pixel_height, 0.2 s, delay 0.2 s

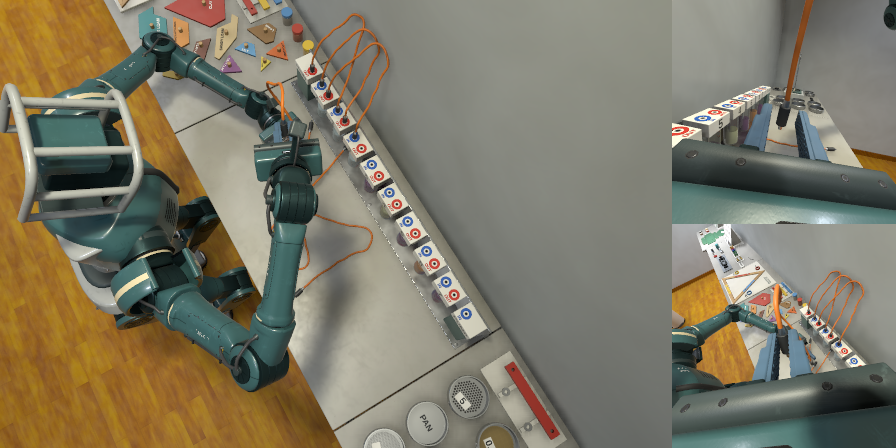R -62 858 438, -12 50 86, 99 1 14, 13. L -38 1227 549, 61 -14 -78, -78 7 -62, 30. Base. Camera 1429, 4 96 29, 100 -4 0

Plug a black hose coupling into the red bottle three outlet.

R283128571500500500488 L305159203500500500500
